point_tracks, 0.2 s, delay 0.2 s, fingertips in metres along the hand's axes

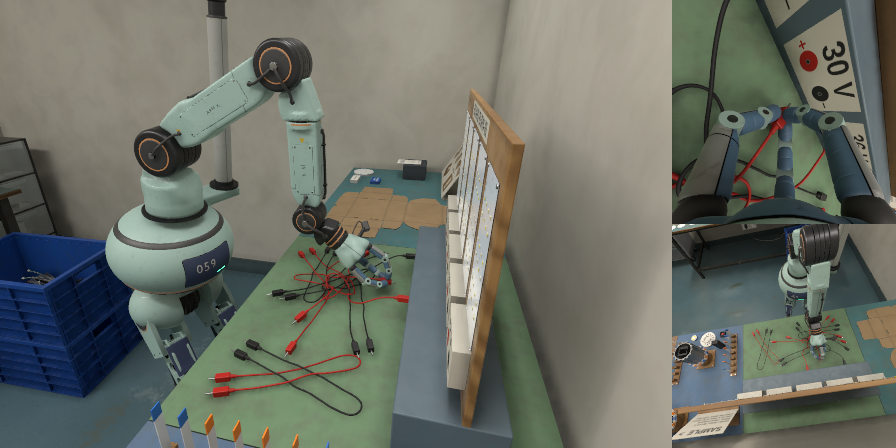R 126 139 977, 76 63 15, 18 2 -98, 7, tips 0 -13 146, 6 4 143, -12 9 146. Base. Camera 556, -1 -92 -40
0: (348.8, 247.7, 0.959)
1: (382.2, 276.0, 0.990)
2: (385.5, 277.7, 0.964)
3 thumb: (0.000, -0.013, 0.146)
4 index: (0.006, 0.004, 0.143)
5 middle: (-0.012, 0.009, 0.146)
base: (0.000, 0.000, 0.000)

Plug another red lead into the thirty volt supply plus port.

0: (351.6, 244.2, 0.981)
1: (389.2, 269.0, 0.997)
2: (390.9, 269.7, 0.977)
3 thumb: (0.000, 0.004, 0.137)
4 index: (-0.007, -0.003, 0.134)
5 middle: (0.008, -0.007, 0.132)
